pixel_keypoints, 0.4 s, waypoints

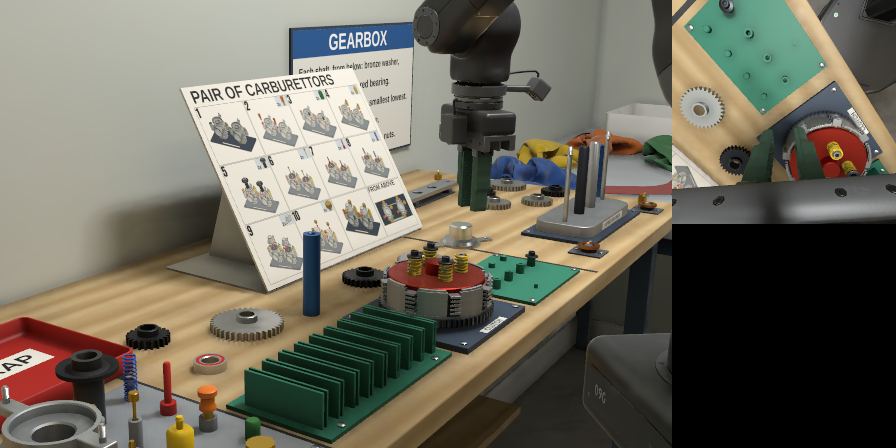R 180 -32 1174, -2 97 25, 40 24 -89, 20. Base. Camera 394, 1 -97 -26

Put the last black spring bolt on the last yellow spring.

R677327555657453544686457564 B500500500
